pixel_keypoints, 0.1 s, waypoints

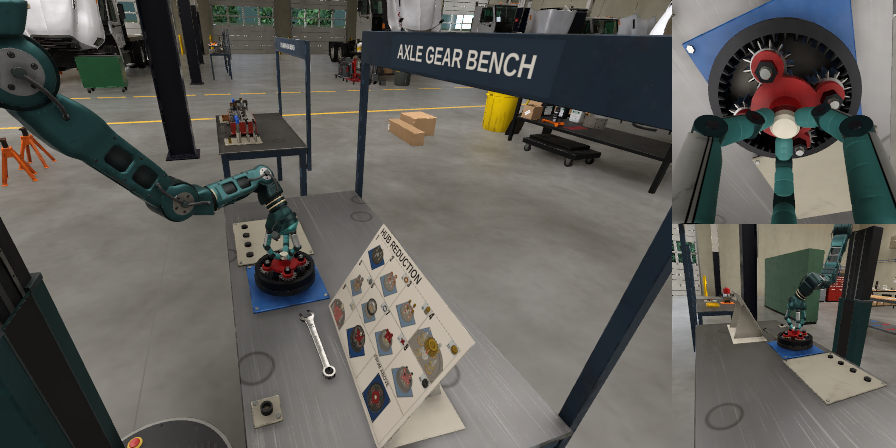R -159 92 1068, -1 87 50, -84 -27 46, 23, tips 0 -19 151, 18 10 150, -17 10 151. Base. Camera 708, 2 -87 -49

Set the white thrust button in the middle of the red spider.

R445499506451551509445547502t500527484i468481478m533481475 B500500500
